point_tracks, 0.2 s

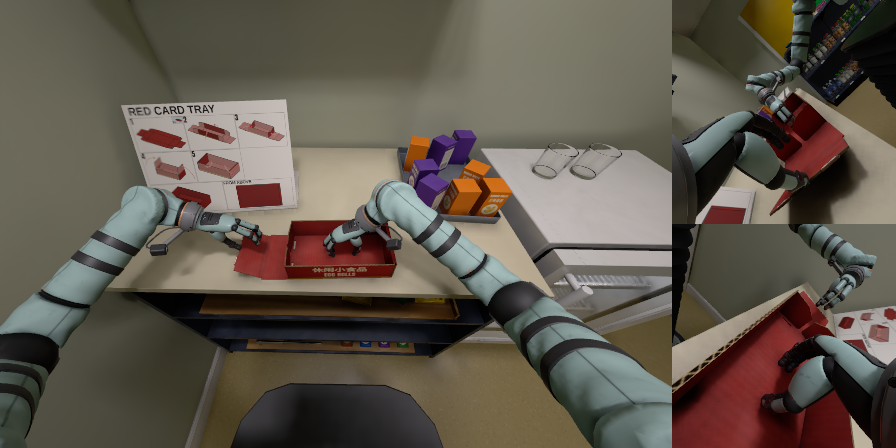R 19 74 581, 0 65 76, -100 0 0, 43, tips 12 11 104, 18 67 105, 3 67 105. L -213 46 541, 42 58 70, -91 30 30, 44, tips 13 -8 105, 18 -65 105, 3 -65 105. Base. Head 1 42. Camera 505, 0 -65 -76
0: (344.0, 221.1, 0.490)
1: (354.7, 251.5, 0.581)
2: (330.3, 251.4, 0.581)
3: (0.012, 0.011, 0.104)
4: (0.018, 0.067, 0.105)
5: (0.003, 0.067, 0.105)
10: (205.7, 211.9, 0.457)
11: (236.4, 245.8, 0.551)
12: (257.4, 238.5, 0.531)
13: (0.013, -0.008, 0.105)
14: (0.018, -0.065, 0.105)
15: (0.003, -0.065, 0.105)
base: (0.000, 0.000, 0.000)
head: (0.016, 0.727)

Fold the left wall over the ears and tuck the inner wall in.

0: (344.0, 223.5, 0.496)
1: (355.4, 253.2, 0.587)
2: (330.3, 253.2, 0.588)
3: (0.013, 0.012, 0.104)
4: (0.018, 0.068, 0.106)
5: (0.003, 0.072, 0.106)
10: (210.0, 207.6, 0.451)
11: (243.0, 241.8, 0.542)
12: (259.5, 236.0, 0.527)
13: (0.013, -0.022, 0.104)
15: (0.003, -0.066, 0.106)
